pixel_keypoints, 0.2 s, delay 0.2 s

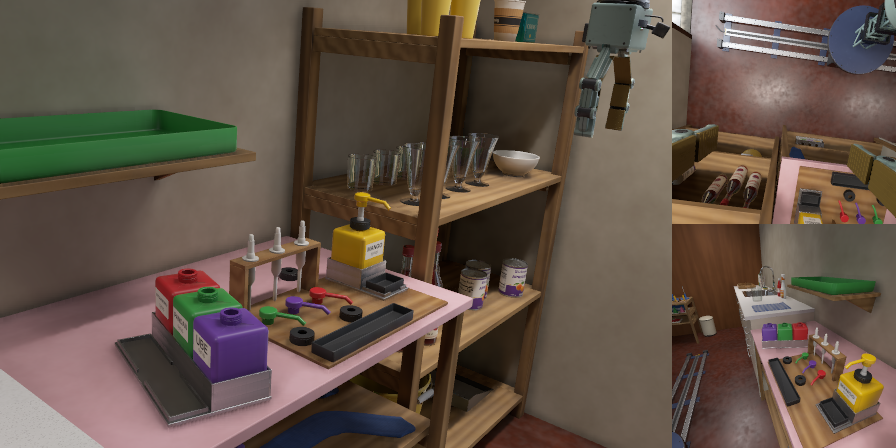R 521 -180 1298, -8 96 28, -62 18 -76, 176. Base. Camera 580, 7 -95 -29

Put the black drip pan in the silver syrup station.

R768272500772359502738371499 B500501500
